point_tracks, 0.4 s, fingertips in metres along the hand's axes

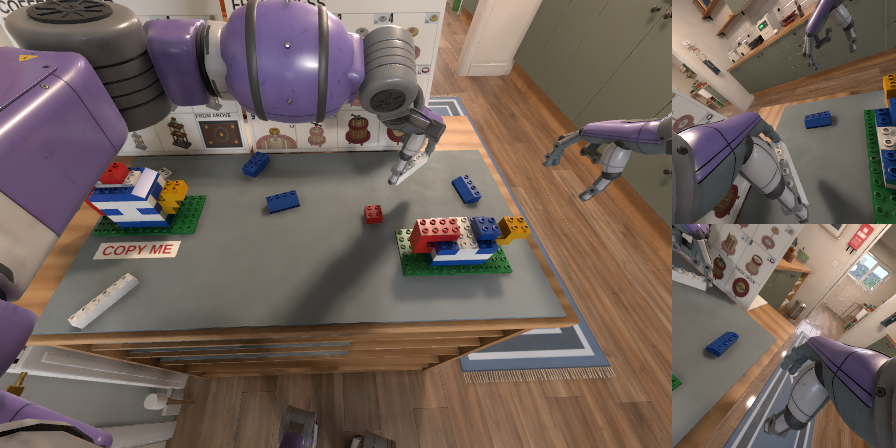R 428 -88 477, 0 57 82, -18 -81 56, 73, tips 15 3 124, 24 91 125, 6 91 125, -10 40 66. L 146 -115 498, 0 56 83, -74 56 -38, 64, tips 15 8 124, 15 -97 125, 6 -45 63, -10 -42 56. Base. Head 15 55. Camera 435, 0 -57 -82
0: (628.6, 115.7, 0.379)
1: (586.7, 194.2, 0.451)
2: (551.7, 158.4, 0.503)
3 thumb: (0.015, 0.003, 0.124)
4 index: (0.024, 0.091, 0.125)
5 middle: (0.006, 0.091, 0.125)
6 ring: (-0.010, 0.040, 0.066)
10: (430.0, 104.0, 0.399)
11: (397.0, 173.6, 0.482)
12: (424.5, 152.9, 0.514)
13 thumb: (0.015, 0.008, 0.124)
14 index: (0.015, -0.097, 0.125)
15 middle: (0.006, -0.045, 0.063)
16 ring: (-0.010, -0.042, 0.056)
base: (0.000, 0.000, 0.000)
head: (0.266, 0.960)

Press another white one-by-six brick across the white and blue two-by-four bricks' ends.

0: (628.3, 116.0, 0.379)
1: (586.6, 194.4, 0.451)
2: (551.5, 158.7, 0.504)
4 index: (0.024, 0.090, 0.125)
5 middle: (0.006, 0.090, 0.125)
6 ring: (-0.010, 0.040, 0.065)
10: (490.5, 127.2, 0.315)
11: (434.3, 198.3, 0.407)
12: (472.3, 188.7, 0.419)
13 thumb: (0.016, -0.023, 0.127)
14 index: (0.017, -0.065, 0.125)
16 ring: (-0.010, -0.043, 0.056)
